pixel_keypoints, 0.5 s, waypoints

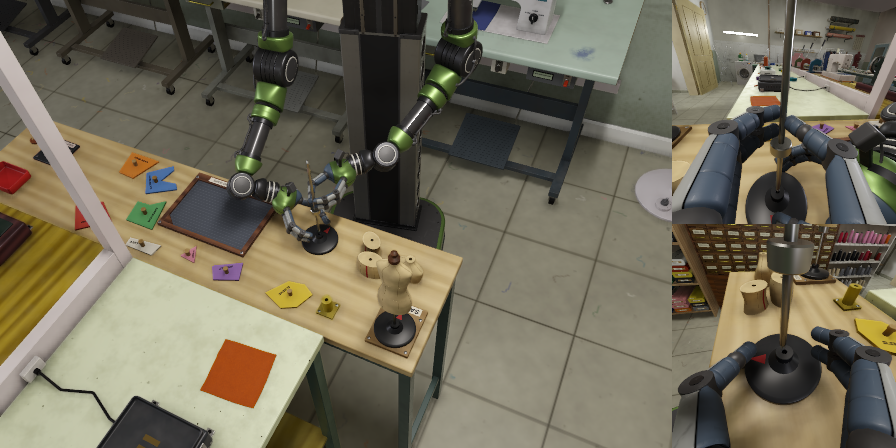R -55 10 1662, 72 68 -14, -62 55 -56, 60, tips 0 -39 146, 12 38 147, -12 38 147. L -54 -61 1573, -59 67 -46, -80 -40 44, 2, tips 0 9 145, 12 -11 146, -12 -11 146. Base. Camera 1338, -8 -63 -78

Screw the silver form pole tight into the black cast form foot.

R449466506490497507470523505t500500500i500500499m500500499 L504425503476467502480470505t500491496i500509497m500509496 B500500500
